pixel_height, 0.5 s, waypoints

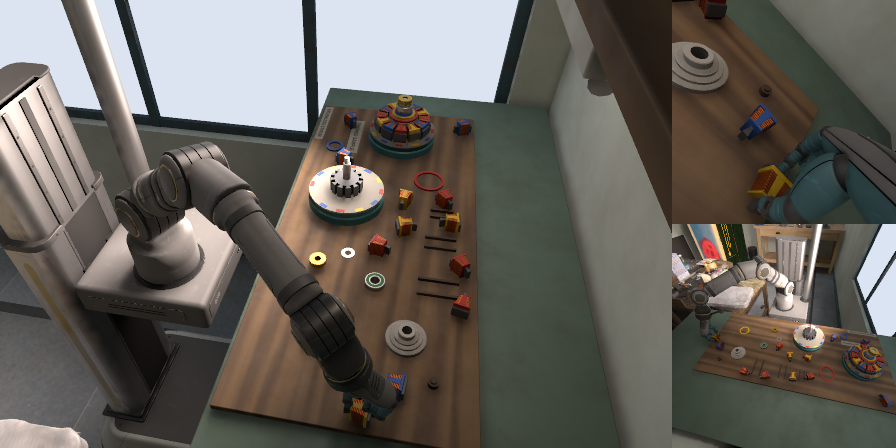R 39 720 348, -25 97 7, 93 26 -26, 16, tips 13 19 104, 13 60 105, 5 36 59. Base. Camera 765, 0 69 72, 100 0 0

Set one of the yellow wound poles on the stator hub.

R361363079499513499485t501517496i502484496m500500496 B500500500
